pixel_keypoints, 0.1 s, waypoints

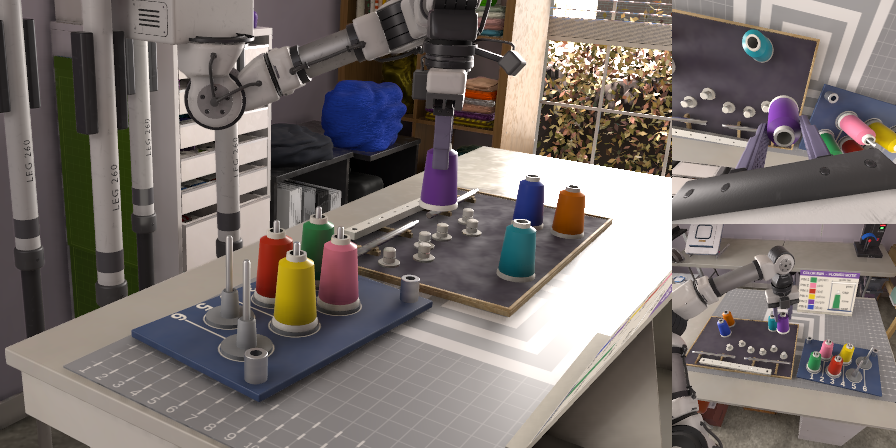R 144 -93 1082, -3 95 32, -18 31 -93, 42. Base. Camera 436, 4 -95 -32

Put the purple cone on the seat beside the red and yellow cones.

R547246437544381436539394441 B500500500
